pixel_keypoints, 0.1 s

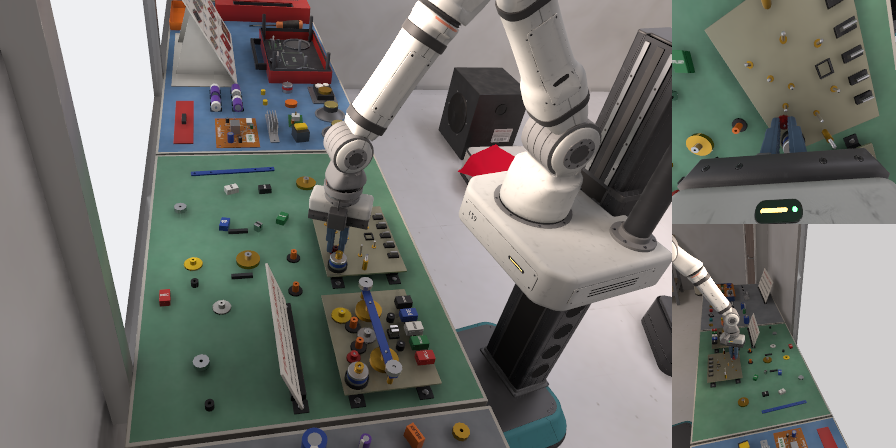R 0 43 1035, -9 77 63, 98 20 -9, 11. Base. Camera 730, 10 -77 -63

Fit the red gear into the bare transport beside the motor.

R505459501487529501511536500 B500500500
